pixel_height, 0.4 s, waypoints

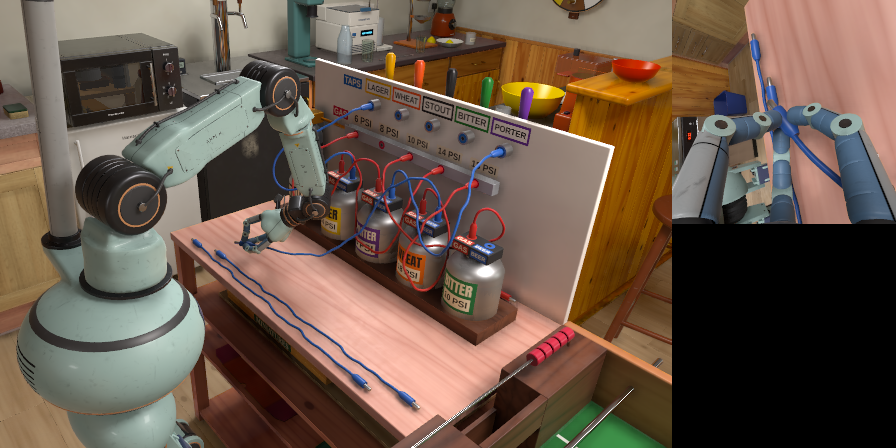R -220 790 1351, -75 63 21, 60 78 -18, 10, tips 0 -11 143, 13 4 144, -13 4 144. Base. Camera 844, 1 47 88, 100 -3 0

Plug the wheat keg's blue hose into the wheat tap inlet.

R232207179497548515490t500505497i484495491m516495491 B500500500
